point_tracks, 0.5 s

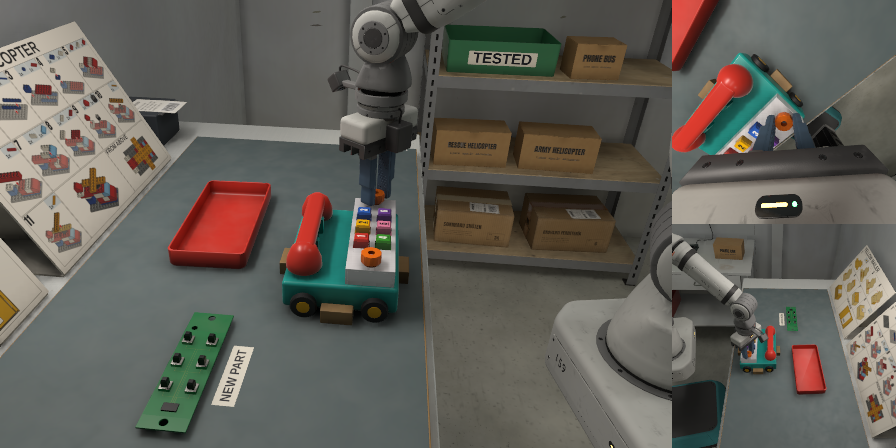R 58 -46 822, -1 87 49, 70 -34 62, 24. Camera 464, 2 -87 -49
0: (379.5, 111.3, 0.763)
1: (364.8, 196.1, 0.808)
2: (385.0, 186.8, 0.836)

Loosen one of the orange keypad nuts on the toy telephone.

0: (379.2, 111.0, 0.764)
1: (381.0, 196.4, 0.808)
2: (369.3, 186.3, 0.837)
